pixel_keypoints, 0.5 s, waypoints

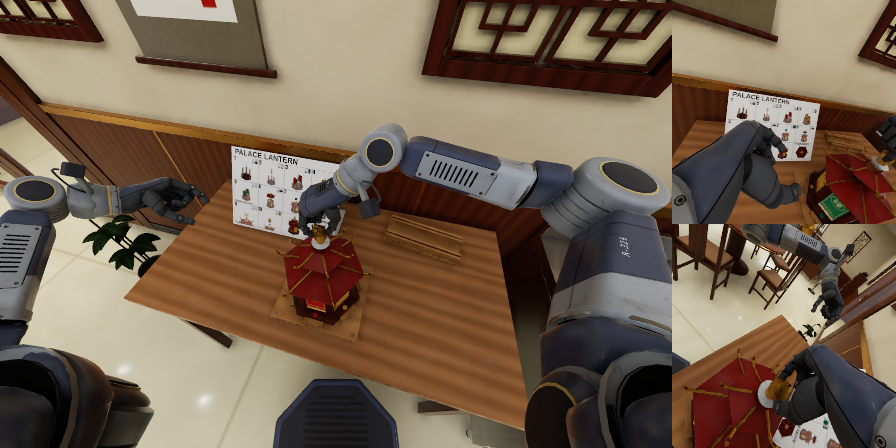R -37 17 530, -1 63 78, -100 -1 0, 15, tips 10 26 125, 19 67 125, 6 45 69, -10 41 62, -22 40 56. L -329 -34 555, 78 48 40, -15 76 -63, 33, tips 15 -14 124, 15 -80 125, 6 -43 74, -10 -40 66, -21 -39 59. Base. Camera 739, 0 -64 -77

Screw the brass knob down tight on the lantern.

R480451499492510499473509499t501495499i500505499m500500500r500500500l501500499 L304435499354491495367464503t500500500i500501500m500500499l500500500 B500500500
